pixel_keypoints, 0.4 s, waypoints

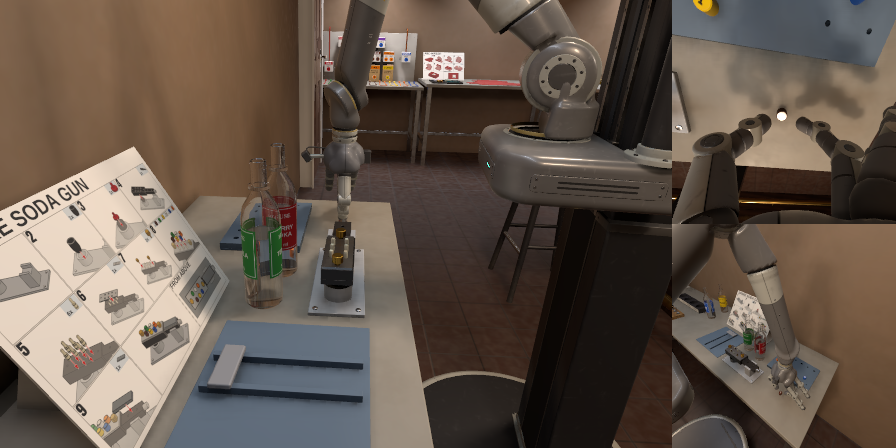R 16 -40 1145, -3 91 42, -4 -42 91, 33, tips 0 -30 176, 30 125 157, 0 27 178, -30 125 157. Base. Camera 451, 2 -92 -39

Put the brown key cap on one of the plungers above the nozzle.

R507408496506481501504470495t500501500i500500500m500500500r500500500 B500500500
